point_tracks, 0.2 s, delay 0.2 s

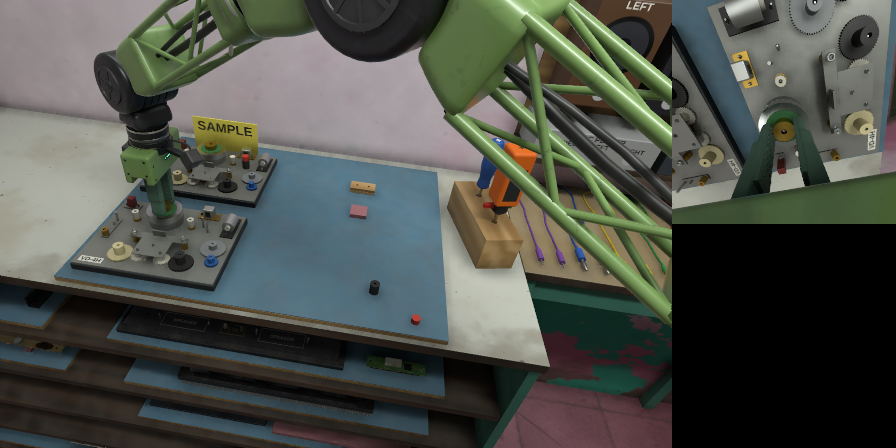R -312 -28 803, -8 78 62, -14 61 -78, 25. Base. Camera 556, 8 -78 -62
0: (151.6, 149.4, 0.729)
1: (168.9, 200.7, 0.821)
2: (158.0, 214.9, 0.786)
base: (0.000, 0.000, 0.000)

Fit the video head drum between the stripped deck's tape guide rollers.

0: (151.7, 150.0, 0.729)
1: (170.7, 198.9, 0.827)
2: (156.1, 217.9, 0.781)
